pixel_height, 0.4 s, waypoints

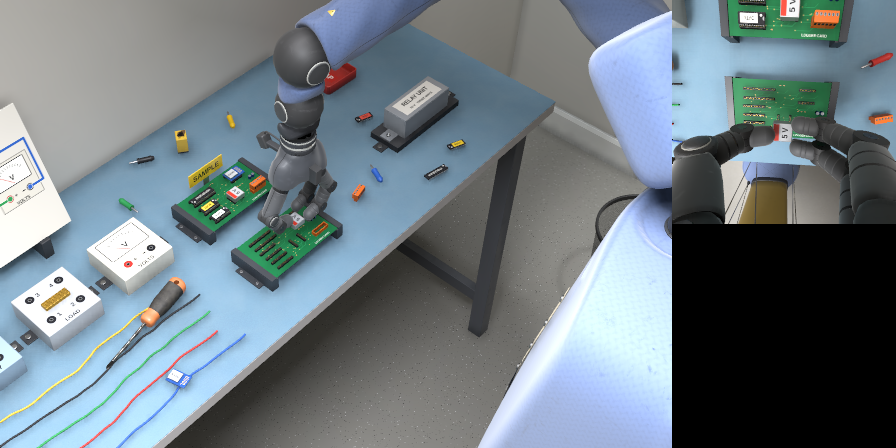R -59 1288 1200, -4 100 0, 68 3 73, 17, tips 0 -22 159, 15 18 161, -15 18 160. Base. Camera 1373, 1 74 68, 100 -1 0

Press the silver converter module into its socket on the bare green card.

R296221074500499495485t500510495i500492496m500493497 B500500501
